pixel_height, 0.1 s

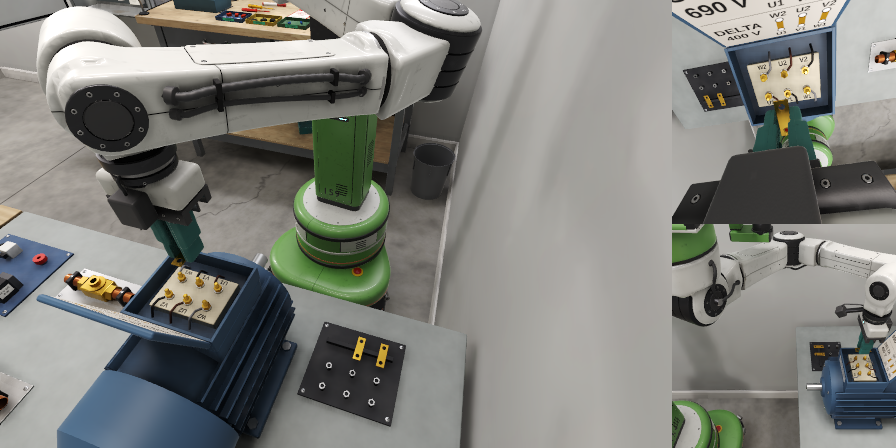R -192 338 292, 1 100 0, -96 1 30, 14. Base. Camera 664, 0 71 70, 100 0 0

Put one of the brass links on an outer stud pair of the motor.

R164256307500501501486 B500500500
